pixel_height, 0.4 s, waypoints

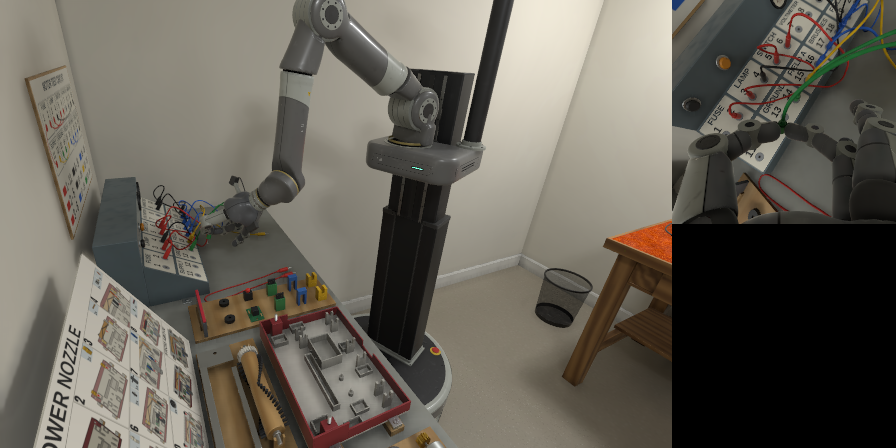R -328 475 909, -78 62 11, 45 42 79, 4, tips 0 -16 158, 30 95 177, 0 11 161, -30 95 176. Base. Camera 609, 3 43 90, 100 -6 0

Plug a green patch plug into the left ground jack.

R207243100523511523496t500514491i500500500m500477485 B500500500
